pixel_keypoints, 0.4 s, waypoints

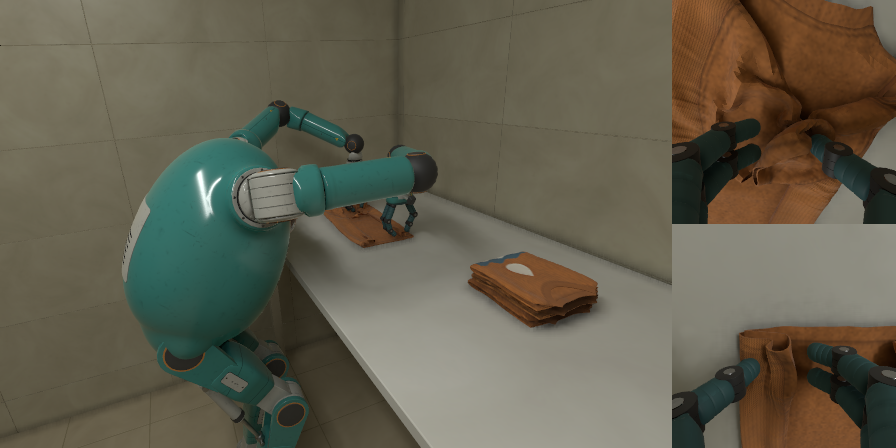R 204 17 1264, 5 94 34, -91 18 -36, 38, tips 0 -28 145, 12 27 146, -12 27 147. L 76 -70 1500, 4 94 35, 75 -26 61, 38, tips 0 29 145, 12 -27 147, -12 -26 146. Base. Camera 490, -5 -94 -34

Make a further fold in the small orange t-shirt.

R559454498565505496553509499t500500500i500500500m500500500 L516427497521471494512475499t500499500i500500500m500500500 B500500500
